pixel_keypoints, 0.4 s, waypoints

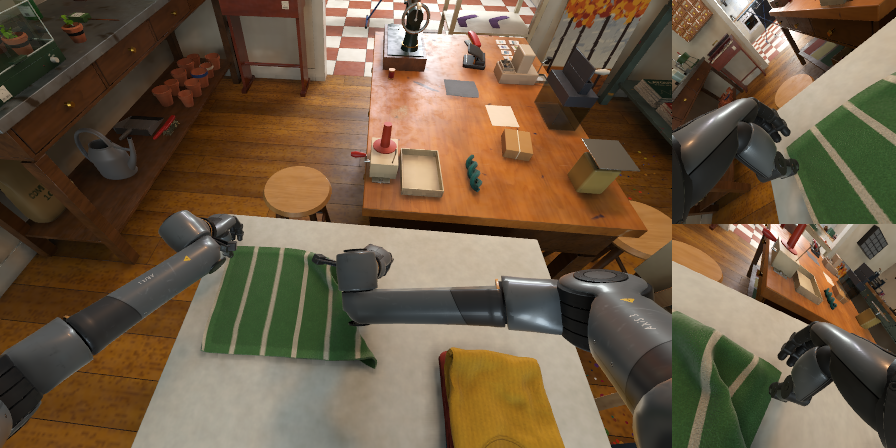R 79 128 783, 1 63 78, 51 -67 54, 37, tips 17 20 124, 26 74 124, 6 74 124, -15 74 121. L -277 55 841, 0 62 79, -10 78 -61, 38, tips 16 -19 123, 26 -74 125, 6 -74 124, -15 -74 121. Base. Head 0 52. Camera 1492, 0 -62 -79

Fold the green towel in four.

R533547539523599532534571536t500500500i500500500m500499500r500500500 L389502536397557529404527534t500501500i500500500m500499500r500500500 B500500500 E501500
